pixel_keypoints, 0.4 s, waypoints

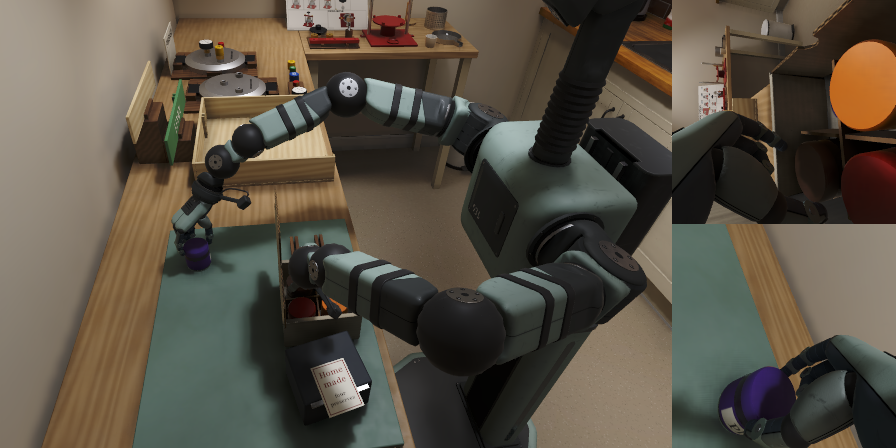R -310 48 985, -4 75 66, -78 39 -49, 32, tips 13 9 105, 13 69 106, 6 37 56, -8 34 51. L -71 106 905, -48 48 73, -46 58 -68, 40, tips 13 -3 104, 13 -75 106, 5 -36 60, -9 -34 53. Base. Camera 1619, 5 -75 -66

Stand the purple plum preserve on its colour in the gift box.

R370434490384499484369507492t501515498i501484498m500500498r500500498 L492530413468596433477552432t500500500i500499500m500499503r500500502 B500500500
